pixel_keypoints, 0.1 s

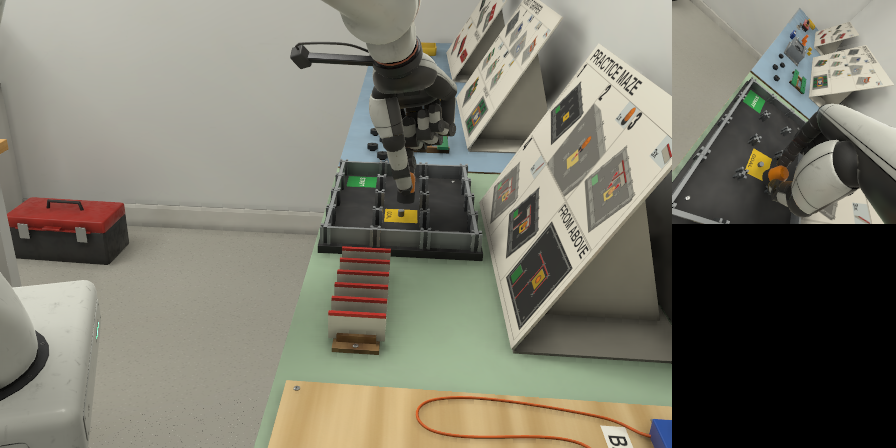R 103 -69 1015, 15 92 35, 25 -38 89, 8, tips 22 47 176, 22 87 178, 9 65 89, -14 61 80, -31 59 72. Camera 442, 1 -91 -41

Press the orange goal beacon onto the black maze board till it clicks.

R555314531564434535567427527t501512497i502489496m500499501r500500500l501500500
